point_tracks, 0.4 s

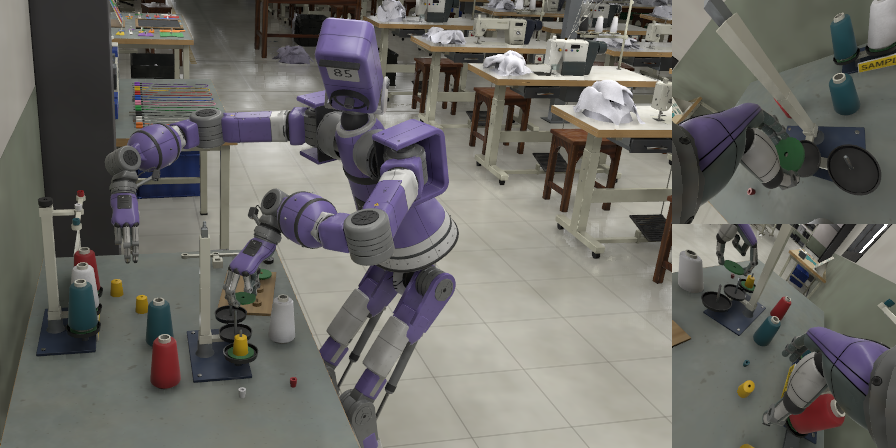R -509 63 1974, -7 93 37, 23 38 -90, 88, tips 15 -4 124, 24 98 125, 6 98 125, -10 40 66. L -212 166 1824, -5 93 37, 59 -27 76, 49, tips 15 -14 124, 24 -79 126, 6 -79 125, -10 -42 56. Base. Camera 985, 6 -93 -37
0: (129.0, 203.0, 1.930)
1: (130.4, 239.6, 2.023)
2: (130.5, 257.1, 1.926)
3: (0.015, -0.004, 0.124)
4: (0.024, 0.098, 0.125)
5: (0.006, 0.098, 0.125)
6: (-0.010, 0.040, 0.066)
10: (243.3, 247.3, 1.779)
11: (252.8, 289.9, 1.850)
12: (232.3, 300.3, 1.797)
13: (0.015, -0.014, 0.124)
14: (0.024, -0.079, 0.126)
15: (0.006, -0.079, 0.125)
16: (-0.010, -0.042, 0.056)
base: (0.000, 0.000, 0.000)

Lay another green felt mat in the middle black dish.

0: (129.0, 203.1, 1.930)
1: (130.4, 239.7, 2.023)
2: (130.5, 257.2, 1.926)
3: (0.015, -0.005, 0.124)
4: (0.024, 0.099, 0.125)
10: (243.1, 255.9, 1.757)
11: (249.4, 299.8, 1.823)
12: (234.7, 308.7, 1.779)
13: (0.016, -0.027, 0.123)
14: (0.023, -0.071, 0.125)
15: (0.006, -0.072, 0.124)
16: (-0.010, -0.041, 0.057)
